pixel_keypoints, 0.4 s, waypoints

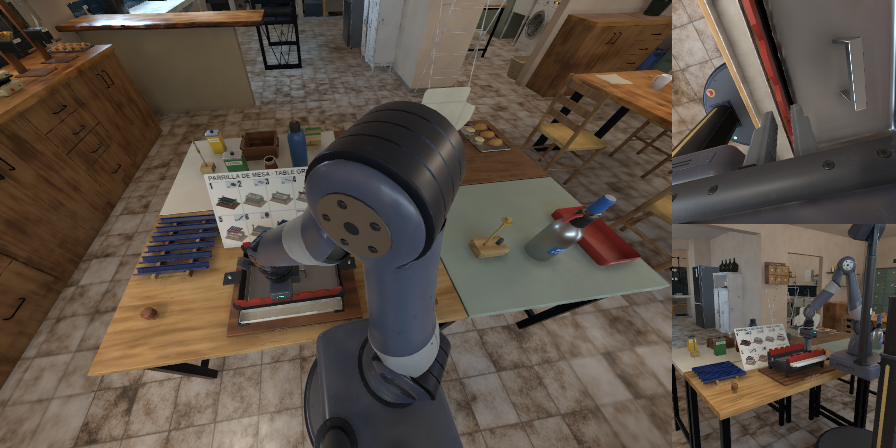R -135 186 629, -1 61 79, -14 -79 60, 18. Base. Head -8 52. Camera 793, 0 -62 -79

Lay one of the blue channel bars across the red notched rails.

R444569500 B501520500 E500500
